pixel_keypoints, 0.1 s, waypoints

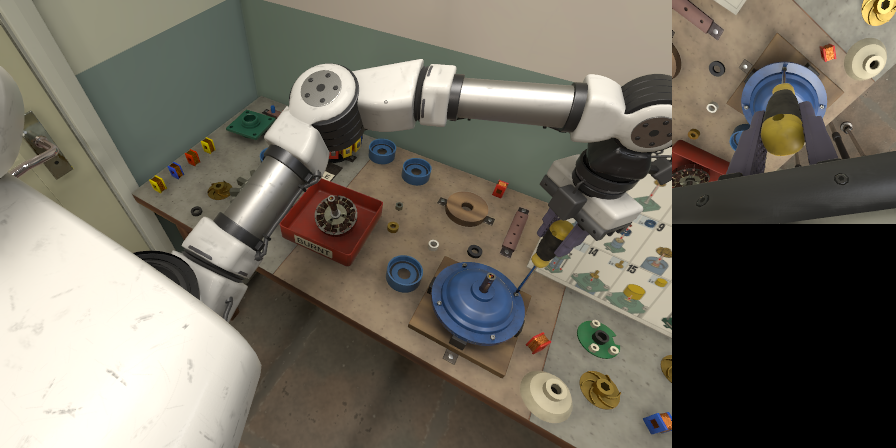R 337 23 582, -1 64 77, 35 73 -59, 30. Base. Camera 1499, -1 -63 -77

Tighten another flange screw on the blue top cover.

R760439497705512487731532510 B500500500
